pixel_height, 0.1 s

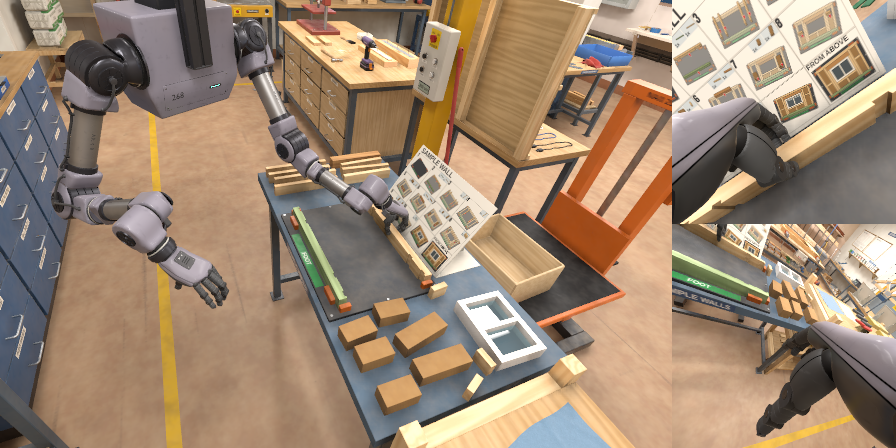R -280 736 605, 0 100 1, 99 0 -13, 96, tips 15 -12 123, 26 105 124, 5 106 125, -16 106 122, -40 102 103. L 277 851 1013, 1 100 0, -93 1 -37, 26, tips 16 -25 124, 22 -66 125, 5 -66 125, -12 -43 56, -28 -40 51. Base. Camera 894, 5 64 77, 100 -8 0

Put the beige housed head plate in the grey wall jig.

R200288157t500500500i500500500m500500500r500500500l500500500 L394226061500500500510t500504499i500495500m500495500r500503505l500501504 B500500500
